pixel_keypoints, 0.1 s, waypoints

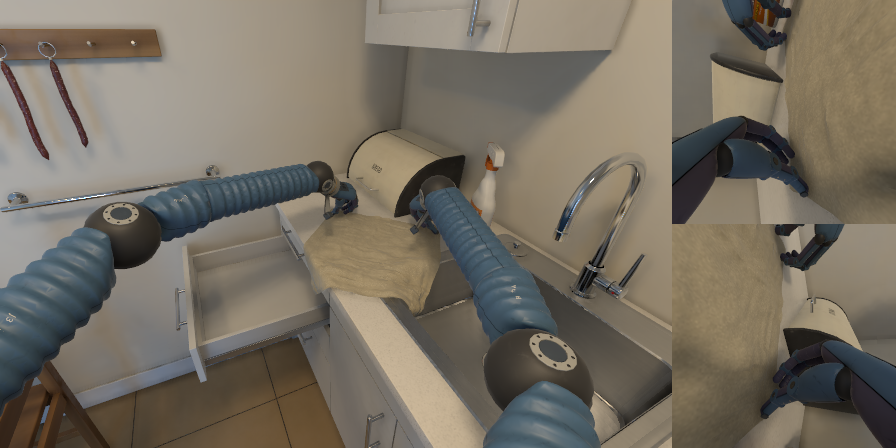R 294 9 1018, 46 59 66, -44 -49 75, 30, tips 14 20 145, 22 66 142, 6 65 142, -11 63 137. L 7 -42 1102, -19 47 86, -91 25 -33, 34, tips 15 -17 145, 22 -67 142, 6 -66 142, -10 -65 137. Camera 1457, 0 -86 -51

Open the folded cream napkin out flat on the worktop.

R581468504597510509588501498t501512501i500492498m500496499r500498500 L510453502496484504507479500t501489501i500506499m500503499r500502500
